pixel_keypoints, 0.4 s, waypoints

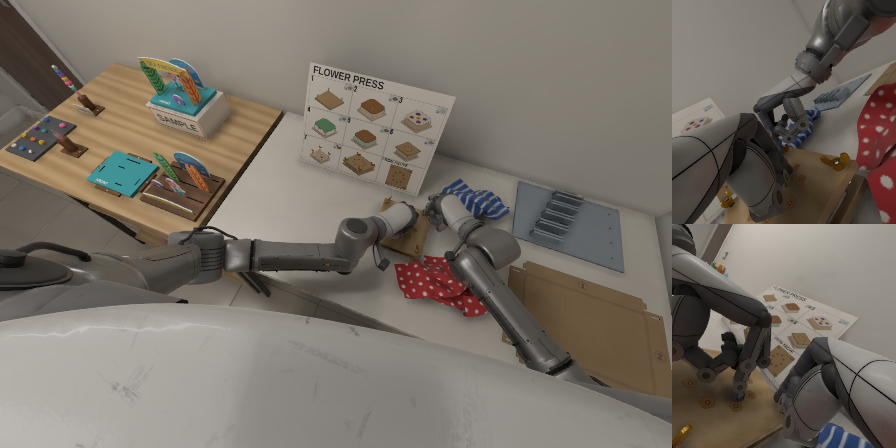R 262 -35 796, -23 3 97, -27 -96 -3, 0, tips 22 47 87, 19 49 133, 7 47 80, -11 43 72. L 213 9 783, 44 21 87, -69 70 18, 0, tips 23 -48 87, 18 -55 135, 7 -47 80, -11 -43 72. Base. Camera 736, 0 -47 -88

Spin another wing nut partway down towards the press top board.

R621470508595482506593472506t500501501i500503501m500500500r500500500 L563490510569508509574501510t500499500i499495501m500500500r500500500 B500500500
